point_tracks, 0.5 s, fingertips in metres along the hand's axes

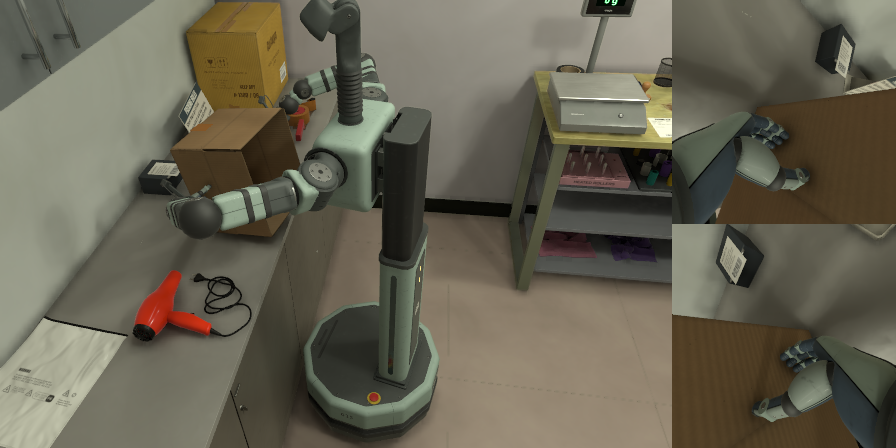R -281 -264 1760, -40 62 -68, -35 59 73, 63, tips 13 1 105, 18 77 105, 3 77 105, -10 78 102. L -393 -92 1554, 39 -61 69, 36 -59 -72, 48, tips 13 -12 105, 17 -71 105, 3 -74 105, -10 -76 102. Base. Camera 1895, -4 -76 -64
0: (270.3, 129.3, 1.842)
1: (256.3, 137.8, 1.730)
2: (250.7, 154.6, 1.790)
3 thumb: (0.013, 0.001, 0.105)
4 index: (0.018, 0.077, 0.105)
5 middle: (0.003, 0.077, 0.105)
6 ring: (-0.010, 0.078, 0.102)
10: (181.9, 216.4, 1.471)
11: (207.6, 185.5, 1.530)
12: (203.7, 199.7, 1.579)
13 thumb: (0.013, -0.012, 0.105)
14 index: (0.017, -0.071, 0.105)
15 middle: (0.003, -0.074, 0.105)
16 ring: (-0.010, -0.076, 0.102)
base: (0.000, 0.000, 0.000)

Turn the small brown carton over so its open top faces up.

0: (267.2, 130.3, 1.815)
1: (249.1, 141.0, 1.716)
2: (250.7, 153.9, 1.751)
3 thumb: (0.014, 0.027, 0.103)
4 index: (0.018, 0.062, 0.105)
5 middle: (0.003, 0.069, 0.105)
6 ring: (-0.010, 0.077, 0.102)
10: (179.5, 215.0, 1.460)
11: (202.0, 181.2, 1.517)
12: (206.1, 201.8, 1.568)
13 thumb: (0.013, -0.004, 0.104)
14 index: (0.017, -0.074, 0.105)
15 middle: (0.003, -0.076, 0.105)
16 ring: (-0.010, -0.077, 0.102)
